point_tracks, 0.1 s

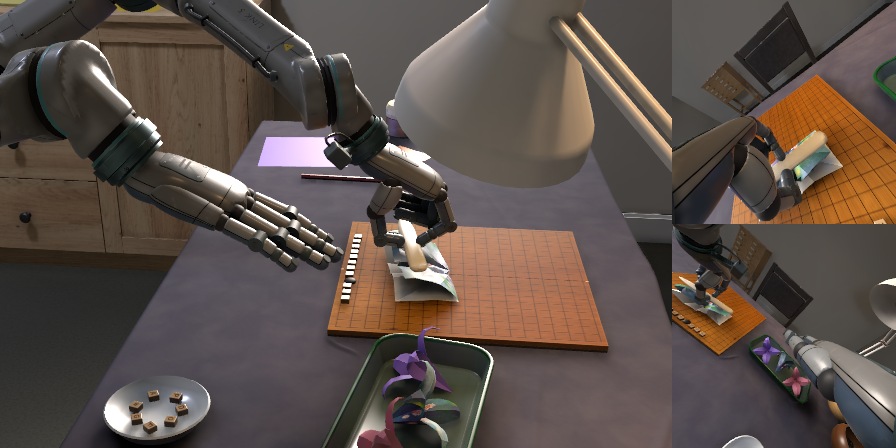R -99 49 803, 13 91 40, 99 -8 -15, 27, tips 56 104 74, 27 140 92, 5 151 96, -18 142 92, -40 120 81. L 93 30 1051, 0 91 42, -100 2 -5, 0, tips 18 -30 104, 20 -58 103, 7 -32 73, -8 -29 67, -17 -31 59. Camera 1255, 0 -91 -42
0: (203.1, 154.8, 0.755)
1: (203.7, 278.2, 0.806)
2: (252.3, 274.8, 0.800)
3: (0.056, 0.104, 0.074)
4: (0.027, 0.140, 0.092)
5: (0.005, 0.151, 0.096)
6: (-0.018, 0.142, 0.092)
7: (-0.040, 0.120, 0.081)
10: (415.9, 154.5, 1.001)
11: (403.3, 247.8, 1.051)
12: (419.8, 247.4, 1.052)
13: (0.018, -0.030, 0.104)
14: (0.020, -0.058, 0.103)
15: (0.007, -0.032, 0.073)
16: (-0.008, -0.029, 0.067)
17: (-0.017, -0.031, 0.059)

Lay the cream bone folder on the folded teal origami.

0: (202.8, 155.0, 0.755)
1: (203.4, 278.3, 0.806)
2: (252.1, 274.9, 0.799)
5: (0.005, 0.150, 0.096)
6: (-0.018, 0.142, 0.091)
10: (417.5, 155.1, 1.001)
11: (405.5, 248.4, 1.051)
12: (421.9, 248.0, 1.052)
13: (0.018, -0.032, 0.103)
14: (0.020, -0.053, 0.101)
16: (-0.008, -0.029, 0.066)
17: (-0.016, -0.031, 0.060)
